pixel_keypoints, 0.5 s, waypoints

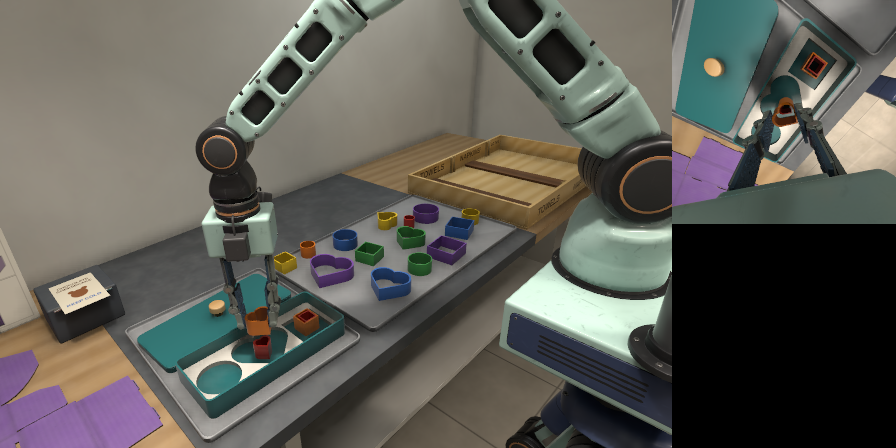R -129 144 724, 7 89 45, 100 -6 -3, 38. Base. Camera 535, -6 -89 -44

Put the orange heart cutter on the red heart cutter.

R407547500404642502433642498 B499501500
